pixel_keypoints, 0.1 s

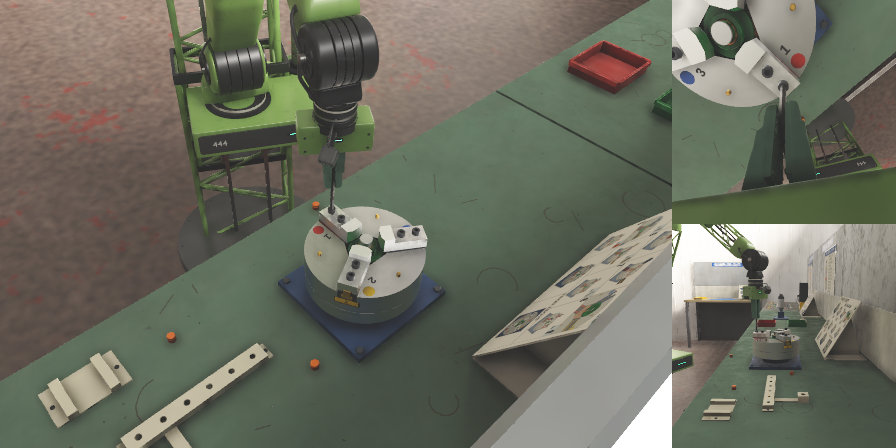R -6 -61 966, -3 69 72, -99 8 -12, 5. Base. Camera 838, 2 -70 -72

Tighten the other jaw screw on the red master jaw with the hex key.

R498353500502444497491441503 B500500500
